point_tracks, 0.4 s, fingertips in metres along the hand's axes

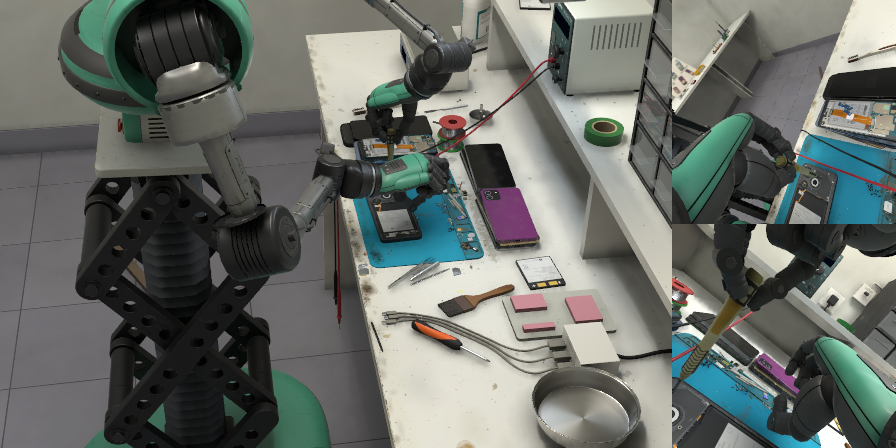R 174 -51 1917, 60 52 61, 74 -66 -16, 16, tips 17 25 106, 17 68 107, 6 44 74, -10 41 66, -21 39 60. L 100 -159 1939, -2 80 60, 82 35 -45, 5, tips 15 -36 124, 23 -55 125, 6 -57 124, -10 -43 56, -22 -42 51. Base. Camera 1888, -1 -81 -58
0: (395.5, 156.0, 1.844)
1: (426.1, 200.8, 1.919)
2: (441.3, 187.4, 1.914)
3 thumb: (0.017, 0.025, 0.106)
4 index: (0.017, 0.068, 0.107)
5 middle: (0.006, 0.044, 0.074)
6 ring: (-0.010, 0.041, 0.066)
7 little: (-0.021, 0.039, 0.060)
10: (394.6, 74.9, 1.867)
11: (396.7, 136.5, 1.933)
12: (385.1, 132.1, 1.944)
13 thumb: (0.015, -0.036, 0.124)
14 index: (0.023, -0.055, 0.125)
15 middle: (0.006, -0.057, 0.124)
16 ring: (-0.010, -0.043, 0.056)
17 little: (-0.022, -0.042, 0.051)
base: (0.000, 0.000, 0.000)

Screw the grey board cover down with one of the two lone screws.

0: (395.6, 156.0, 1.844)
1: (426.2, 200.8, 1.920)
2: (441.4, 187.5, 1.914)
3 thumb: (0.017, 0.025, 0.107)
4 index: (0.017, 0.068, 0.108)
10: (395.3, 72.1, 1.866)
11: (396.1, 133.1, 1.934)
12: (385.5, 130.6, 1.939)
13 thumb: (0.016, -0.044, 0.121)
14 index: (0.022, -0.051, 0.123)
15 middle: (0.006, -0.053, 0.122)
16 ring: (-0.010, -0.042, 0.057)
17 little: (-0.021, -0.042, 0.051)
